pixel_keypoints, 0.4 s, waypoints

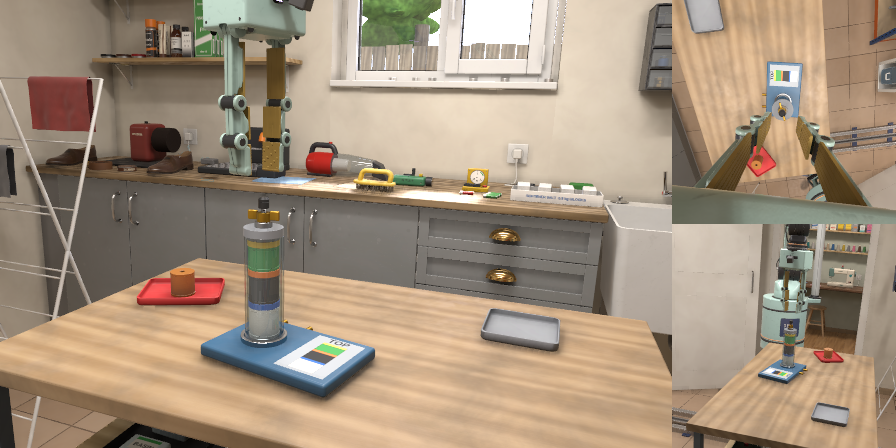R -111 -96 777, -2 98 21, -60 16 -79, 52. Base. Camera 1220, 3 -98 -21

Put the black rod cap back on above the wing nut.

R392207491423341516359342466 B500500500
